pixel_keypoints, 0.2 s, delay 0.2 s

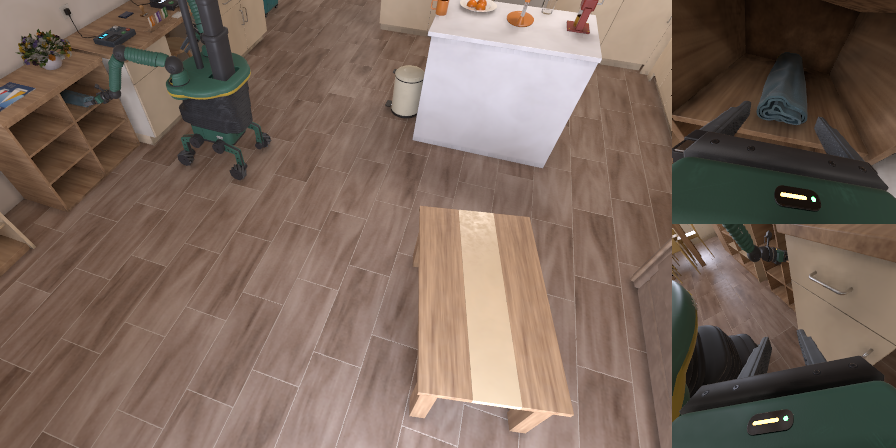R -1097 -1263 2902, -58 81 7, -70 -54 46, 45. L -1682 -859 2767, -87 0 49, 34 -72 61, 110. Base. Camera 2103, 0 -64 -76

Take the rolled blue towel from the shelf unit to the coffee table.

R358218500 L262309506259306506245321506 B500500500
